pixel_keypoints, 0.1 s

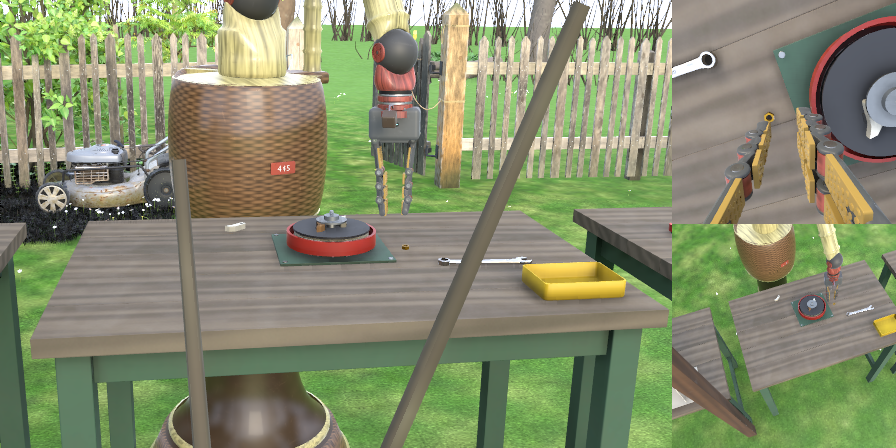R 109 -38 1524, 1 98 21, -99 -2 15, 27. Base. Camera 455, 2 -96 -27

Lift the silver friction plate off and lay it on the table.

R531345494548441491517442494 B500500500
